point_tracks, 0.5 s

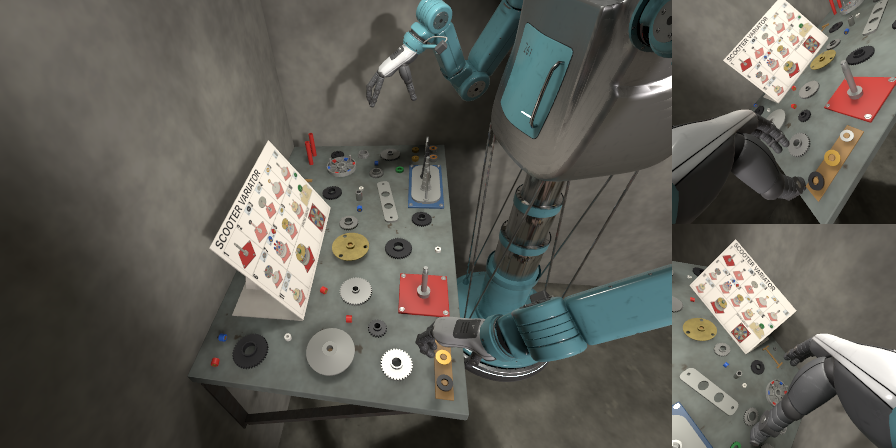R 160 -351 977, 12 72 69, -99 12 5, 96, tips 15 -12 123, 21 106 124, 4 106 125. L 211 240 637, 11 71 70, 89 24 -38, 50, tips 15 -14 124, 21 -79 125, 4 -79 125. Base. Camera 757, -12 -72 -69
0: (391.4, 53.7, 0.895)
1: (412.3, 95.7, 0.974)
2: (371.2, 101.3, 0.980)
3: (0.015, -0.012, 0.123)
4: (0.021, 0.106, 0.124)
5: (0.004, 0.106, 0.125)
10: (458.6, 319.7, 0.554)
11: (469.2, 360.7, 0.624)
12: (430.5, 346.1, 0.651)
13: (0.015, -0.014, 0.124)
14: (0.021, -0.079, 0.125)
15: (0.004, -0.079, 0.125)
base: (0.000, 0.000, 0.000)

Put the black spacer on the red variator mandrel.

0: (391.4, 53.7, 0.895)
1: (412.3, 95.7, 0.975)
2: (371.2, 101.3, 0.980)
10: (455.2, 344.3, 0.595)
11: (465.2, 380.9, 0.665)
12: (429.2, 365.9, 0.692)
